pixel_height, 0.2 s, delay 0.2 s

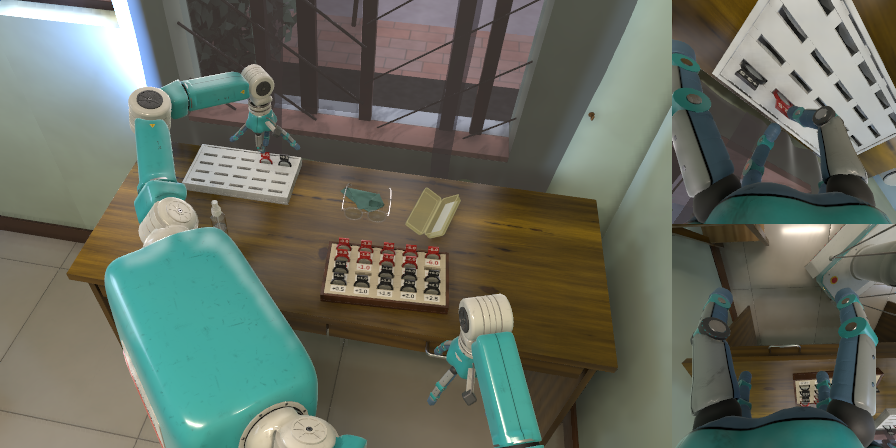R 239 1016 519, 0 100 0, -53 0 85, 126, tips 0 -73 123, 72 0 123, 0 72 123, -72 0 123. L -199 1107 1281, 0 100 -1, -20 -1 -98, 16, tips 0 14 123, 96 0 108, 0 -15 123, -92 0 112. Base. Camera 1197, 0 75 67, 100 0 0

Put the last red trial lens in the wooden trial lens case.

R462379181i500500500 L264152065500500500484t500491500i500500500m500508500r496500496 B500500500
